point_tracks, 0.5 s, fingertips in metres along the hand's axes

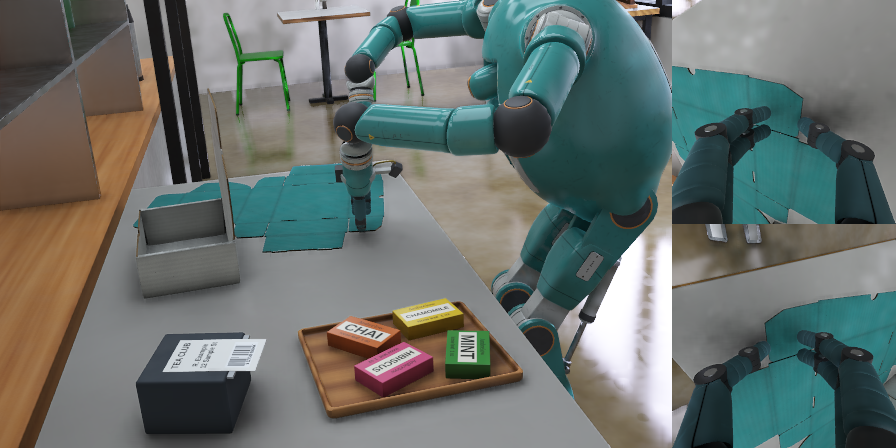R 70 -150 1858, 5 100 -8, -8 -8 -99, 29, tips 0 -24 146, 12 22 146, -12 22 146. L 50 -15 1503, 8 70 71, -1 71 -70, 29, tips 0 24 145, 12 -22 146, -12 -22 146. Base. Camera 550, -8 -93 -35
0: (361.1, 113.3, 1.868)
1: (364.1, 163.2, 1.882)
2: (363.3, 160.0, 1.833)
3 thumb: (0.000, -0.024, 0.146)
4 index: (0.012, 0.022, 0.146)
5 middle: (-0.012, 0.022, 0.146)
10: (356.8, 170.3, 1.418)
11: (360.6, 224.5, 1.486)
12: (360.3, 207.0, 1.521)
13 thumb: (0.000, 0.024, 0.145)
14 index: (0.012, -0.022, 0.146)
15 middle: (-0.012, -0.022, 0.146)
base: (0.000, 0.000, 0.000)

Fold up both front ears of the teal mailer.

0: (361.4, 115.8, 1.870)
1: (364.3, 165.6, 1.885)
2: (363.5, 162.4, 1.834)
3 thumb: (0.000, -0.025, 0.146)
4 index: (0.012, 0.023, 0.147)
5 middle: (-0.012, 0.023, 0.147)
10: (357.1, 173.7, 1.420)
11: (361.2, 227.7, 1.488)
12: (360.8, 209.9, 1.523)
14 index: (0.012, -0.022, 0.147)
